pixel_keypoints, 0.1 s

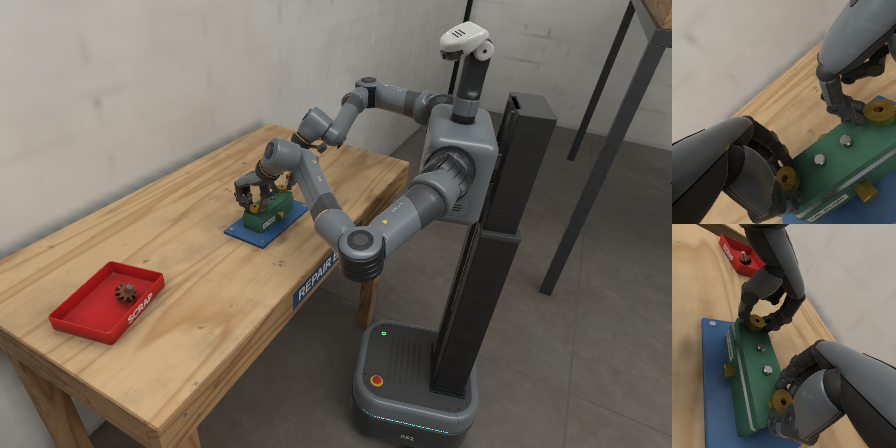R -165 -115 1338, -7 83 56, -95 11 -28, 25, tips 17 26 123, 25 67 124, 6 68 124, -13 40 66. L -230 -52 1238, -6 83 56, 88 31 -36, 26, tips 16 -24 123, 25 -67 124, 6 -66 124, -13 -40 66. Camera 1634, 7 -83 -56

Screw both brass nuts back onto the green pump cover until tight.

R445389500449443498441444502t507551470i498474489m500476488r500500497 L416414500422473503415468498t509448470i498525490m500523488r500500497
